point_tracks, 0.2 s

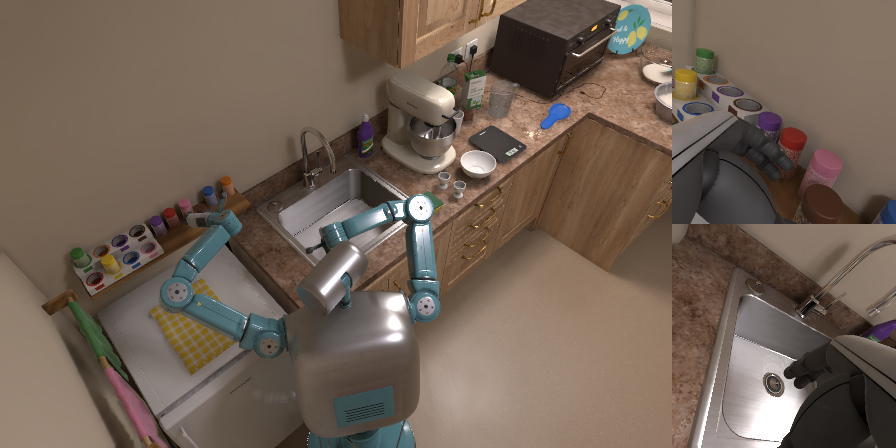R -28 88 1690, 6 66 75, -19 -73 66, 96, tips 15 -12 123, 21 106 124, 4 106 125. L -483 -39 1711, -17 -24 96, 97 -22 12, 55, tips 15 -12 125, 21 -82 126, 4 -82 126. Base. Camera 2399, -6 -66 -75
0: (324.2, 225.8, 1.600)
1: (330.0, 261.1, 1.652)
2: (323.9, 235.8, 1.728)
3: (0.015, -0.012, 0.123)
4: (0.021, 0.106, 0.124)
5: (0.004, 0.106, 0.125)
10: (195.7, 220.0, 1.597)
11: (209.7, 209.8, 1.716)
12: (188.6, 214.5, 1.707)
13: (0.015, -0.012, 0.125)
14: (0.021, -0.082, 0.126)
15: (0.004, -0.082, 0.126)
base: (0.000, 0.000, 0.000)

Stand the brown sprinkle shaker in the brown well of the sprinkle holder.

0: (324.2, 225.8, 1.599)
1: (330.0, 261.1, 1.652)
2: (323.9, 235.8, 1.728)
10: (196.4, 219.5, 1.609)
11: (210.4, 209.4, 1.728)
12: (189.3, 214.0, 1.719)
13: (0.016, -0.012, 0.125)
15: (0.004, -0.081, 0.126)
